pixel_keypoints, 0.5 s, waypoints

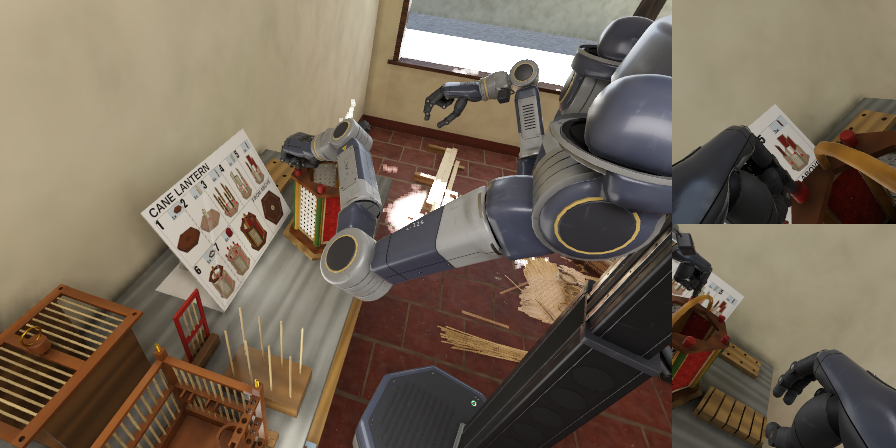R 283 -300 999, -43 59 68, -83 -55 -5, 27, tips 15 26 124, 24 67 126, 7 67 125, -10 40 66, -21 39 60. L -100 -153 918, -29 51 81, 72 68 -17, 0, tips 21 -44 80, 18 -47 124, 6 -44 74, -10 -40 66, -23 -38 60. Base. Camera 735, 9 -75 -65

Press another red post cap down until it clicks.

R624288501605350501588335501t500500500i500500500m500500500r500500500l500500500 L472372512464424510458416510t500500501i499498500m500500500r500500500l500500500 B500500500
